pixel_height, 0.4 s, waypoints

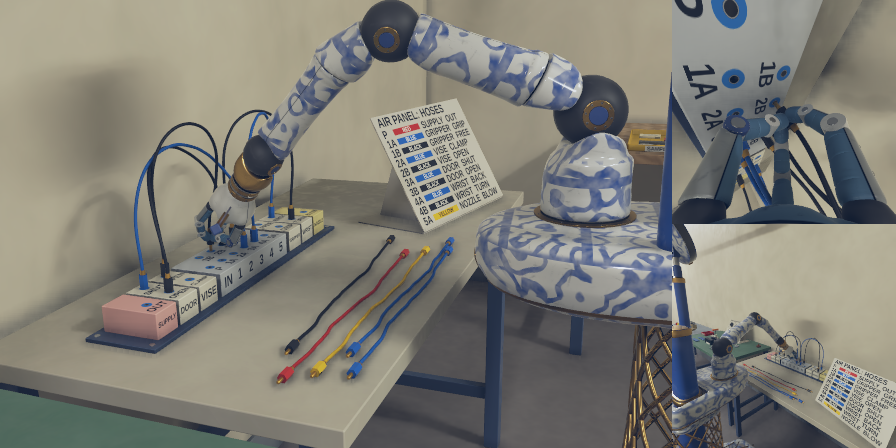R -259 441 1480, -49 73 48, -56 -68 48, 1, tips 0 -2 140, 10 4 144, -12 3 145. Base. Camera 530, -1 27 96, 100 3 0

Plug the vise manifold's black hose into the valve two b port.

R212238083500500500508t500509494i477489482m524490482 B500500500
